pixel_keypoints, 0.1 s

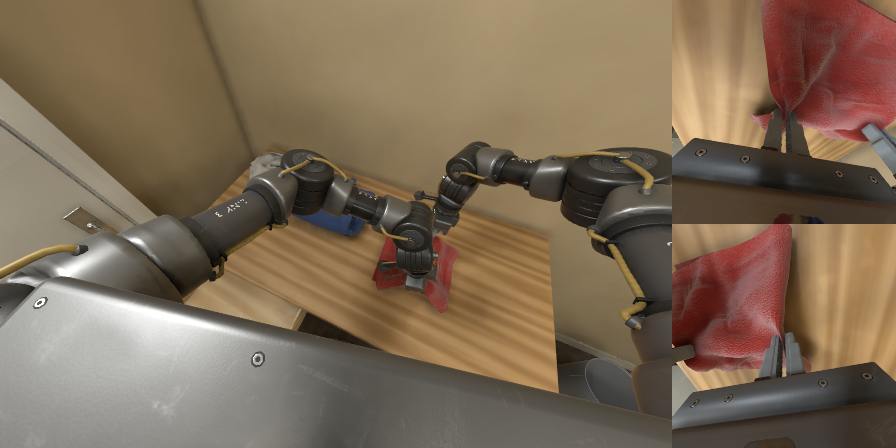R 315 39 750, -6 67 74, 36 -68 64, 7. L 248 164 663, 35 47 81, 30 -88 38, 7. Base. Head 12 56. Camera 1534, 0 -56 -83

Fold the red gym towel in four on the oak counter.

R609471470594513480595508471 L583556466585572469583581474 B500500500 E500499
